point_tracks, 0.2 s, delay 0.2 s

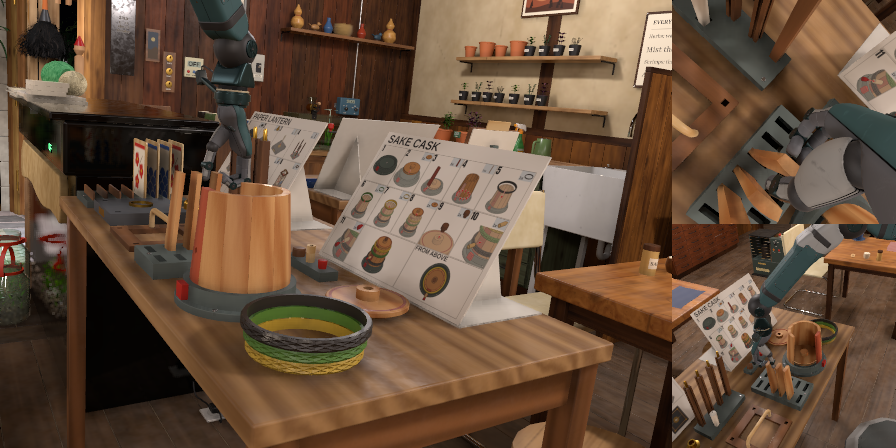R -238 -89 1121, -59 79 -16, 62 57 54, 14, tips 16 45 123, 23 73 99, 5 76 104. Base. Camera 323, 9 -98 -20
0: (246.0, 125.4, 1.141)
1: (199.7, 169.4, 1.112)
2: (213.2, 180.7, 1.130)
3: (0.016, 0.045, 0.123)
4: (0.023, 0.073, 0.099)
5: (0.005, 0.076, 0.104)
base: (0.000, 0.000, 0.000)

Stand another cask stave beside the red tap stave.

0: (241.5, 131.3, 1.139)
1: (195.5, 176.0, 1.110)
2: (209.2, 187.0, 1.129)
